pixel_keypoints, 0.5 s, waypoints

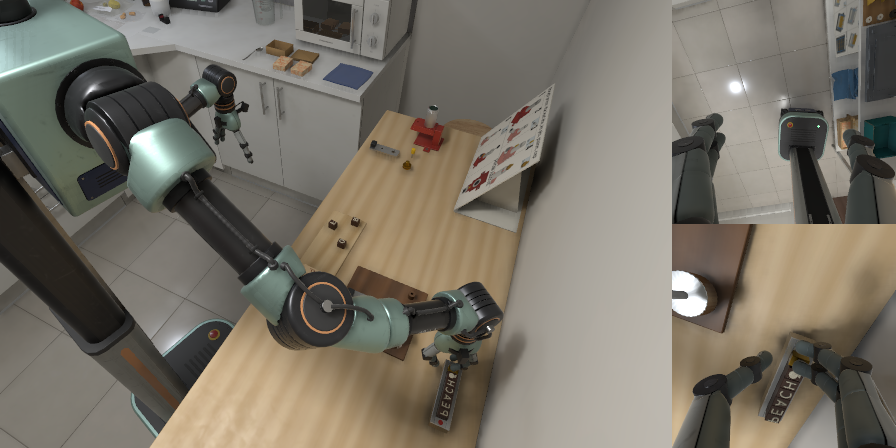R 240 301 853, -1 66 75, 100 0 1, 23, tips 0 -21 145, 12 20 147, -12 16 144. L -326 -241 1249, -3 65 76, 76 50 -40, 126, tips 0 75 145, 12 -74 147, -12 -74 147. Base. Camera 1789, 3 -65 -76

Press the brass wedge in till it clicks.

R620668499595703500618703501t500501500i500500500m500513507 L392338500413401500383372500 B500500500
